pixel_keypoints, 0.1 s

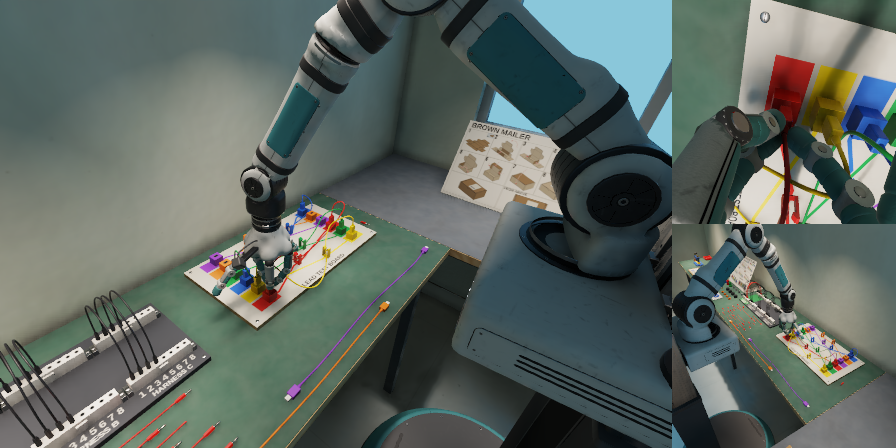R -152 128 784, -7 84 53, -21 -54 82, 77, tips 0 -12 148, 111 -36 130, 5 8 147, -69 95 129, -9 -2 147. Base. Camera 1367, 7 -84 -54

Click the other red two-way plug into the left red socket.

R431518501434602505432563498t500503499i500501500m494496496r500500500l501501500 B500500500
